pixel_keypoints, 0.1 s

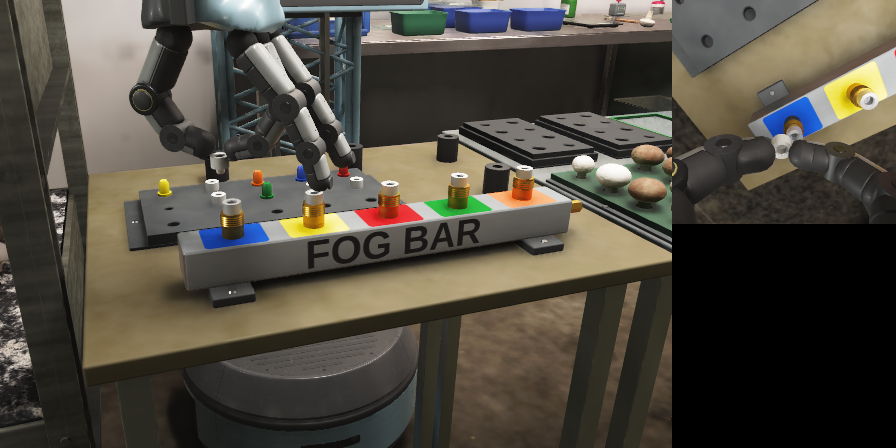R -105 -64 582, 0 92 39, 98 9 -20, 9, tips 0 -19 158, 30 107 171, 0 14 160, -30 100 173. Camera 293, 0 -92 -39

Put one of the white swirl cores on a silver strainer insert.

R385196480382402478403404481t500504498i500500500m500495498r500500500
